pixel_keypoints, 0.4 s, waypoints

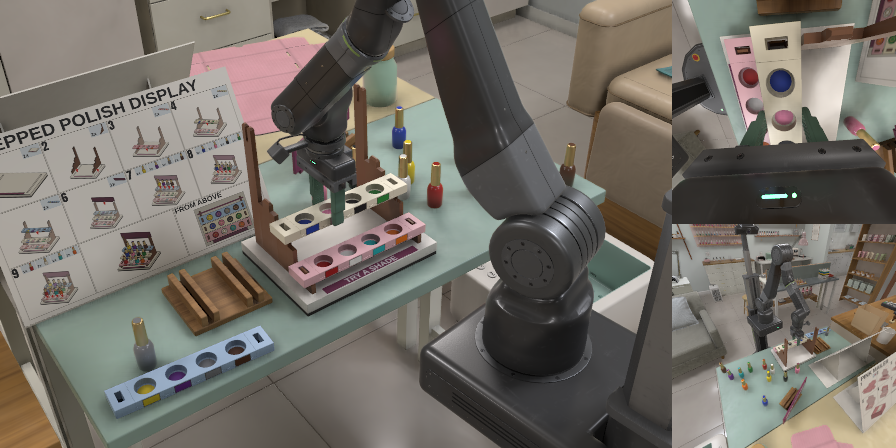R -14 -24 1417, 3 81 58, -58 -46 67, 48. Base. Camera 921, -3 -81 -58

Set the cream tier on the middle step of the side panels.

R488395503501494505482472501 B500500500
